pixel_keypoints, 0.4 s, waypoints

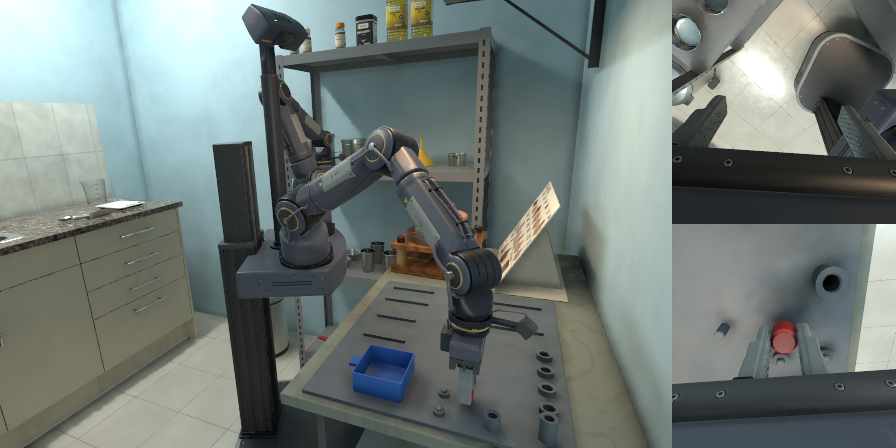R 229 292 691, 4 97 25, -42 25 -87, 25. L -47 -133 1677, 5 97 25, 29 23 -93, 110. Base. Camera 503, -5 -97 -25

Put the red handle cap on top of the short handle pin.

R621544637620626614620632648 L486410500 B500500500
